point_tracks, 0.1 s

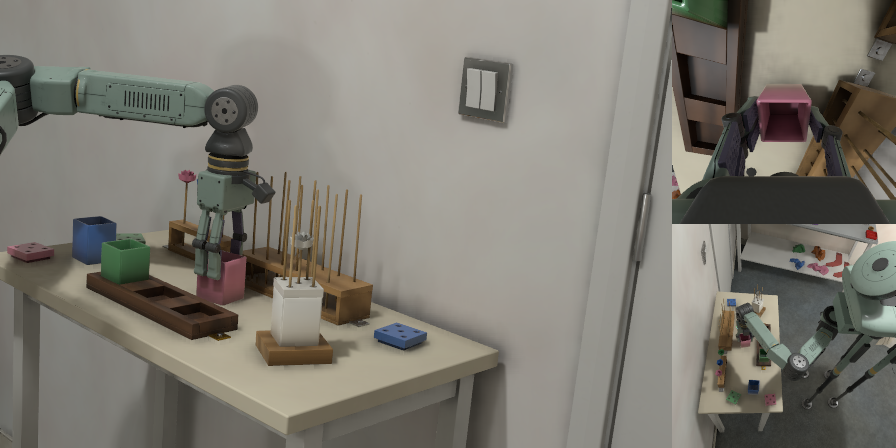R -181 60 1661, -9 97 24, 53 -16 83, 59. Base. Camera 520, 8 -97 -23
0: (225.7, 187.3, 1.632)
1: (205.4, 265.9, 1.628)
2: (236.4, 256.5, 1.694)
base: (0.000, 0.000, 0.000)

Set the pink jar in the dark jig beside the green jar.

0: (225.8, 187.7, 1.633)
1: (207.6, 265.6, 1.632)
2: (234.4, 257.4, 1.690)
